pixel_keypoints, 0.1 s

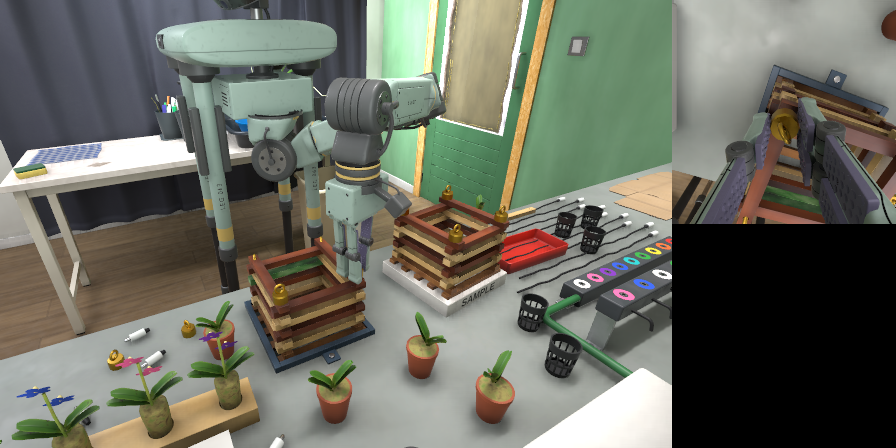R 33 64 598, 1 89 46, -68 35 -65, 22. Base. Camera 471, -1 -89 -46

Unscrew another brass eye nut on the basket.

R520456500520549504518567496 B500500500
